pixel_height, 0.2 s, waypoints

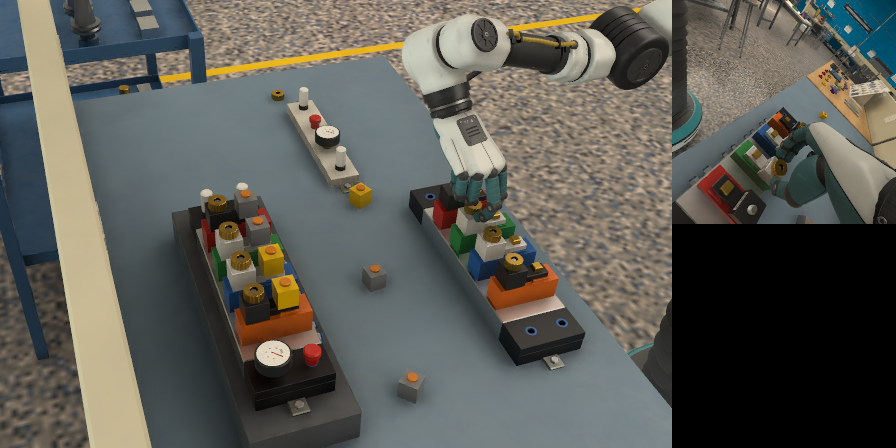R 223 743 951, 0 100 0, 55 0 -84, 30, tips 16 25 124, 24 69 126, 6 69 125, -10 40 66, -21 39 59. Base. Camera 858, 2 64 77, 100 -3 0

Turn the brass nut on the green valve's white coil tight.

R472201115500491501499t500500500i499501500m500500500r500500500l500500500
